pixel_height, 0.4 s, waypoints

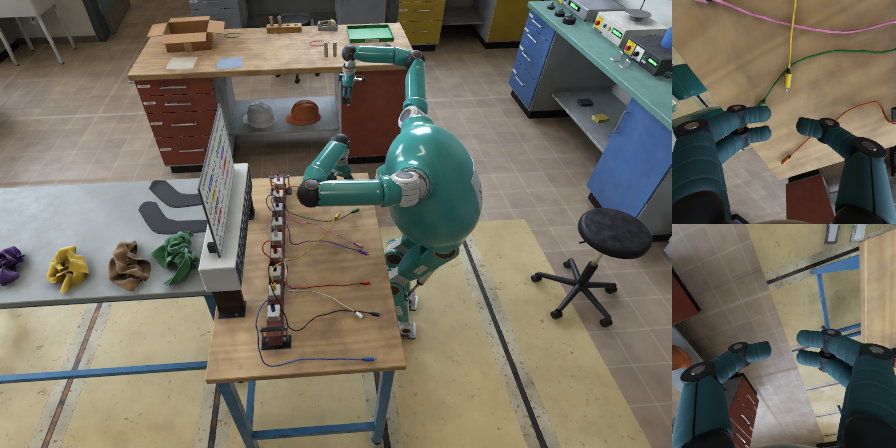R 51 1042 1912, -1 100 0, -20 0 -98, 24, tips 0 -21 129, 12 20 130, -12 20 131. L 6 1155 1368, 0 100 0, -91 0 41, 24, tips 0 21 130, 12 -21 131, -12 -20 131. Base. Camera 1300, -1 70 71, 100 1 0

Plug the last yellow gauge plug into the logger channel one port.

R348100259500500500499t500499501i500501500m500501500 L337207047500506501499t500500500i500500500m500500500 B500500500
